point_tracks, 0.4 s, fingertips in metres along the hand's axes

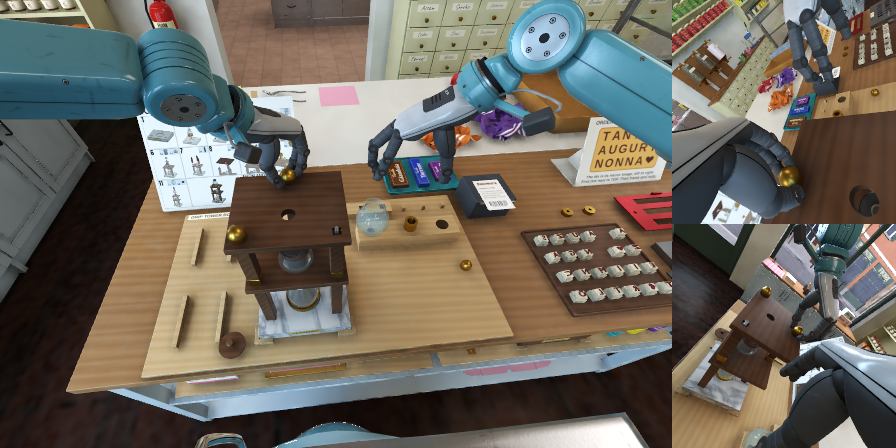R 117 -81 473, -1 63 78, -99 -13 10, 90, tips 15 -7 124, 23 96 127, 7 100 125. L -83 -82 496, 0 62 79, -59 64 -50, 19, tips 16 -30 124, 23 -66 125, 6 -64 125. Base. Camera 1439, 0 -63 -78
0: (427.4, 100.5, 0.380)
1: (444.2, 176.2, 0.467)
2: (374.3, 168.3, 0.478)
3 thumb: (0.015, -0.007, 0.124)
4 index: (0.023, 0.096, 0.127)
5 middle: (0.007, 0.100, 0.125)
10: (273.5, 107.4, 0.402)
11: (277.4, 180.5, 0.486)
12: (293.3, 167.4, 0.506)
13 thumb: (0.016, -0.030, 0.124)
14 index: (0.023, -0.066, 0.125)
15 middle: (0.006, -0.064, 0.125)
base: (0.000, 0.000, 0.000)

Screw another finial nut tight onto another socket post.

0: (427.2, 100.7, 0.380)
1: (444.2, 176.3, 0.468)
2: (374.1, 168.5, 0.479)
3 thumb: (0.015, -0.006, 0.124)
4 index: (0.024, 0.100, 0.125)
10: (272.0, 105.4, 0.403)
11: (278.0, 174.3, 0.494)
12: (292.1, 170.9, 0.499)
13 thumb: (0.016, -0.040, 0.121)
14 index: (0.022, -0.059, 0.123)
15 middle: (0.006, -0.058, 0.123)
